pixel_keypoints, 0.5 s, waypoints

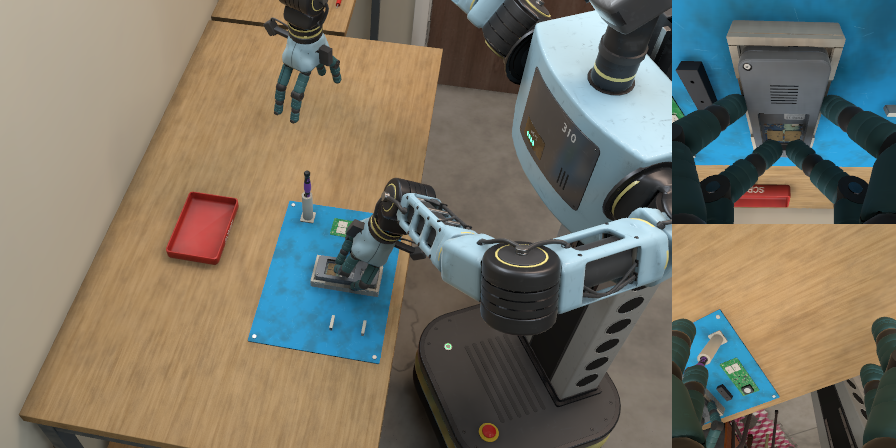R -51 -246 1394, 1 61 79, 59 -64 49, 112, tips 19 -66 131, 19 66 131, -19 65 131, -19 -66 131. L 24 77 1335, -40 51 76, -18 77 -61, 46, tips 19 31 131, 19 -32 131, -19 -9 131, -19 9 131. Base. Camera 1135, 0 -62 -79

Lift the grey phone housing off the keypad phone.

Rt500500500i500500500m500500500r500500500 L542513500510578504514548495t500472491i500541483m500536474r500463474
